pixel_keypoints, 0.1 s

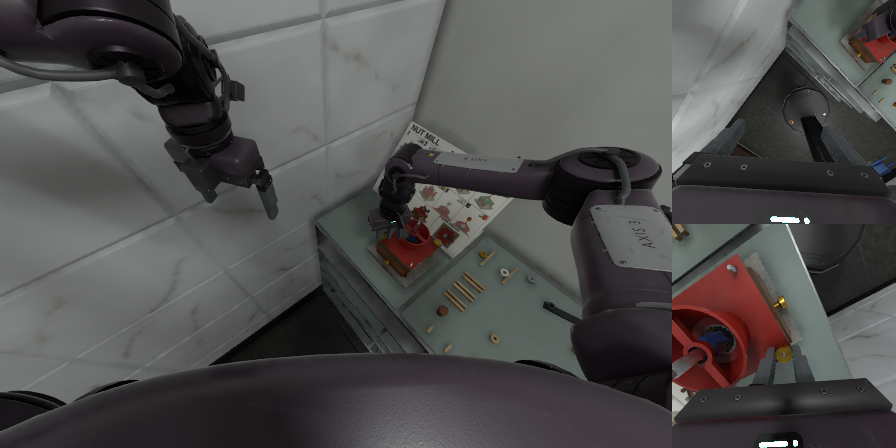R 151 36 737, 0 58 82, -97 19 -13, 23. L -163 -36 396, 0 58 82, 95 25 -17, 110. Base. Camera 744, 0 -57 -82

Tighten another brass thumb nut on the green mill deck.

R553481500550517494543514506 L373376499438480500372454499 B500500500
